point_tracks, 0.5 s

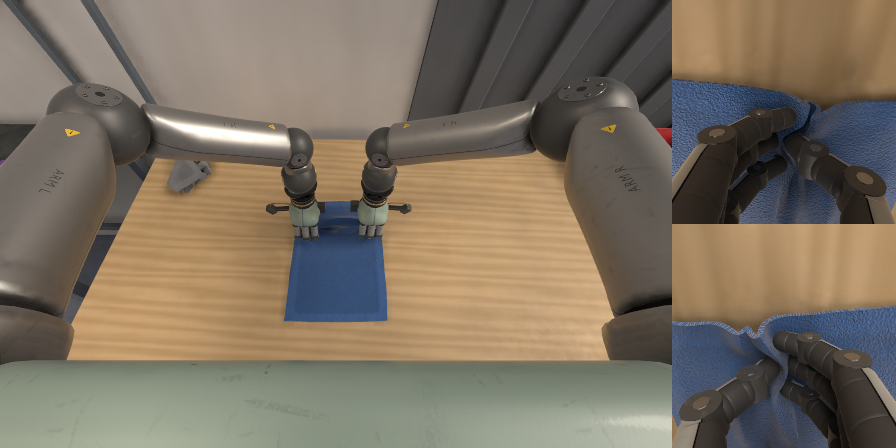R 93 18 793, -1 54 84, -1 84 -54, 3, tips 0 -12 145, 23 1 145, 0 9 147, -23 2 146. L -79 21 791, 1 54 84, 2 -84 54, 3, tips 0 10 144, 23 0 145, 0 -11 147, -23 -3 147. Base. Head 0 57. Camera 1498, 0 -54 -84
0: (372.2, 204.3, 0.692)
1: (366.9, 225.7, 0.799)
2: (367.4, 232.5, 0.786)
3: (0.000, -0.012, 0.145)
4: (0.023, 0.001, 0.145)
5: (0.000, 0.009, 0.147)
6: (-0.023, 0.002, 0.146)
10: (303.3, 205.5, 0.690)
11: (307.9, 226.7, 0.797)
12: (307.4, 233.6, 0.784)
13: (0.000, 0.010, 0.144)
14: (0.023, 0.000, 0.145)
15: (0.000, -0.011, 0.147)
16: (-0.023, -0.003, 0.147)
base: (0.000, 0.000, 0.000)
head: (0.000, 1.000)

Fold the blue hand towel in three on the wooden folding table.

0: (374.4, 196.4, 0.649)
1: (368.9, 220.3, 0.755)
2: (369.4, 226.5, 0.745)
3: (0.000, -0.001, 0.140)
4: (0.023, -0.001, 0.144)
5: (0.000, 0.001, 0.144)
6: (-0.023, -0.004, 0.144)
10: (302.0, 197.3, 0.649)
11: (306.5, 221.4, 0.755)
12: (306.0, 227.6, 0.744)
13: (0.000, 0.001, 0.140)
14: (0.023, 0.001, 0.144)
15: (0.000, -0.003, 0.144)
16: (-0.023, 0.003, 0.144)
